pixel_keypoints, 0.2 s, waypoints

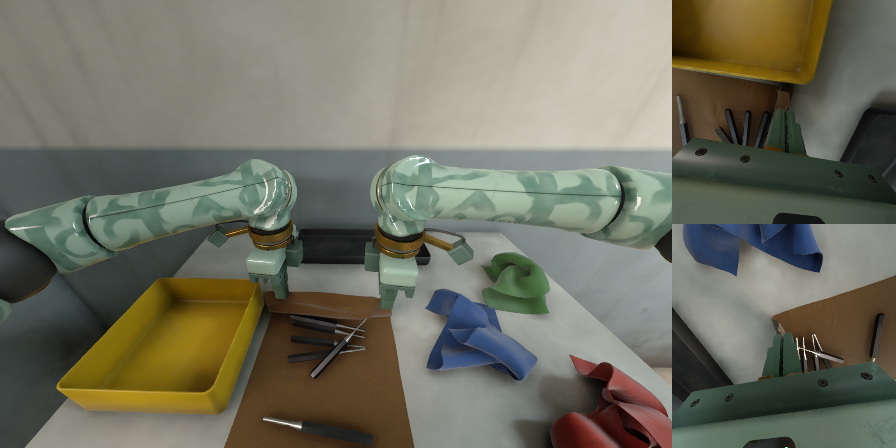R 90 134 397, 0 85 53, -13 53 -84, 2. L -105 129 435, -1 85 52, 12 -51 85, 2. Base. Head 0 32. Camera 1243, 0 -85 -52

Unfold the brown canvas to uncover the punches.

R557524555547596541548607553 L440518534448587524446596537 B500500500 E499500
